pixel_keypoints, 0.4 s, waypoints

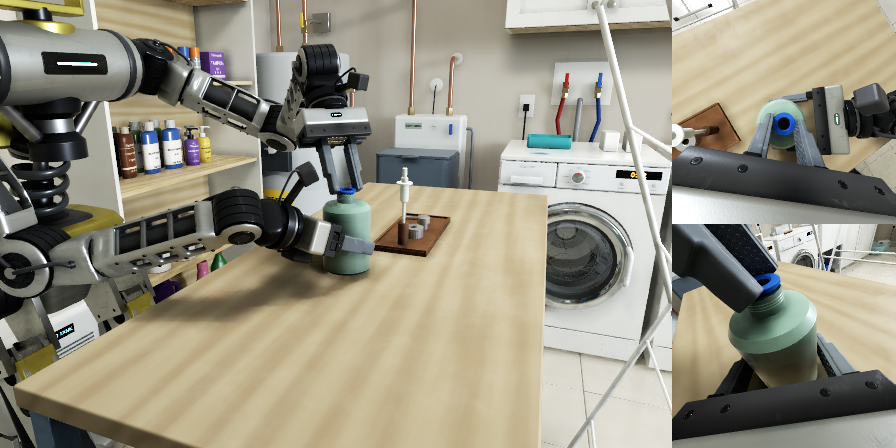R 20 28 788, 71 18 68, 65 21 -73, 76. L 14 -61 764, 21 96 -18, -91 12 -39, 29. Camera 293, -1 -96 -28

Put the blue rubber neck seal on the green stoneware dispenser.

R454506501493516496529535505 L492323496492431493526426503
